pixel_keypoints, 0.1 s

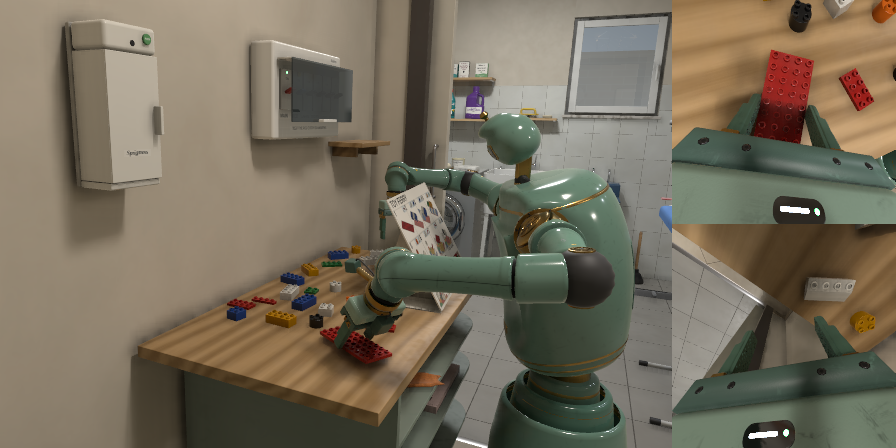R 204 38 1810, -2 98 19, -93 5 -37, 81. L 38 227 1041, -34 69 64, 83 -9 55, 63. Base. Camera 1276, 2 -98 -20

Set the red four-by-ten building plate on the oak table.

R559464500 L541620501532667499503679504
